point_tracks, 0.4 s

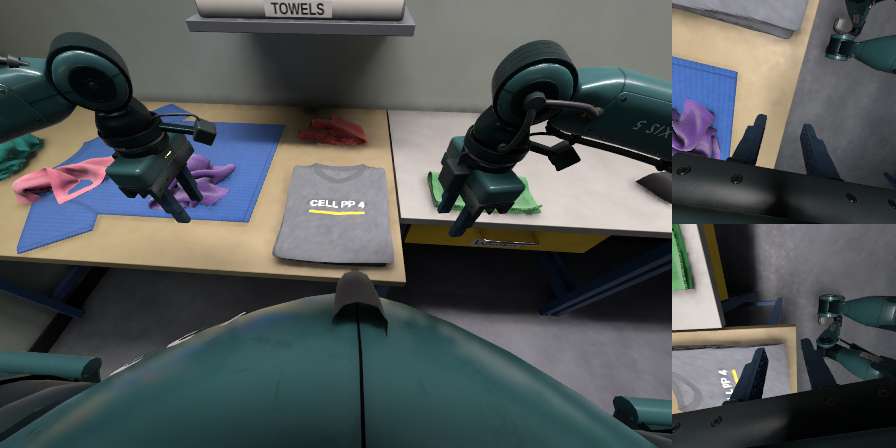R 193 -10 402, 1 61 79, 11 78 -61, 40. L -259 -33 421, 0 61 79, -7 79 -61, 41. Base. Head 4 52. Camera 1305, 0 -62 -79
0: (485.1, 157.8, 0.307)
1: (443.4, 203.9, 0.421)
2: (457.8, 231.7, 0.384)
10: (144.0, 144.4, 0.326)
11: (179.1, 217.7, 0.402)
12: (194.7, 191.8, 0.440)
base: (0.000, 0.000, 0.000)
head: (0.069, 0.907)

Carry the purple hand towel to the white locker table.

0: (485.5, 157.8, 0.307)
1: (443.6, 204.0, 0.420)
2: (458.0, 231.8, 0.383)
base: (0.000, 0.072, 0.000)
head: (0.067, 0.907)
